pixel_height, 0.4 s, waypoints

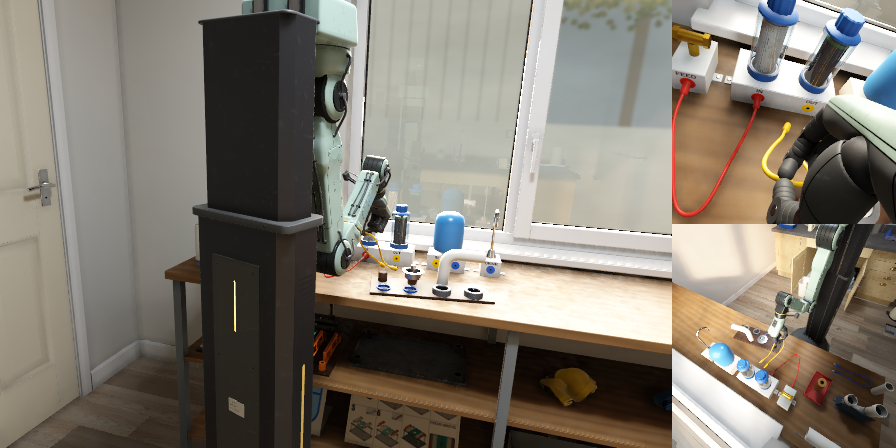R 110 383 1453, -30 95 -6, 57 23 79, 0, tips 22 45 130, 25 63 132, 8 54 75, -14 52 67. Base. Camera 542, 1 23 97, 100 -4 0

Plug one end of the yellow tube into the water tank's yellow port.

R355258092489500506500t502514492i503486491m500501499r500500499 B500500500
